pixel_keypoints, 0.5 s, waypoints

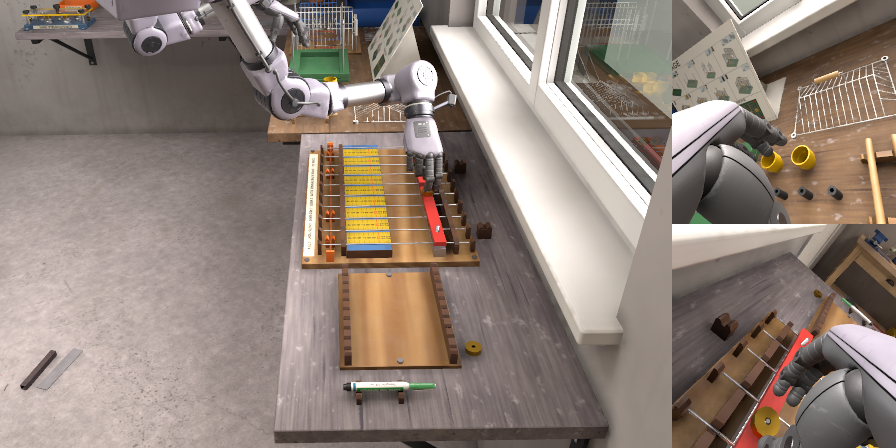R 205 -97 1408, 2 85 53, 10 53 -84, 36, tips 15 21 124, 23 72 125, 5 72 125, -11 40 66, -27 38 59. L -142 -526 1871, 1 84 54, -86 28 -42, 96, tips 15 12 123, 26 -105 124, 5 -106 125, -16 -106 122, -40 -102 103. Base. Camera 743, -1 -85 -53

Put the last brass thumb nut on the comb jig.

R594359500588426498594442502t500499500i500500500m500500500r500501499l500500499 L449171500t500500500i500500500m500500500 B490483500
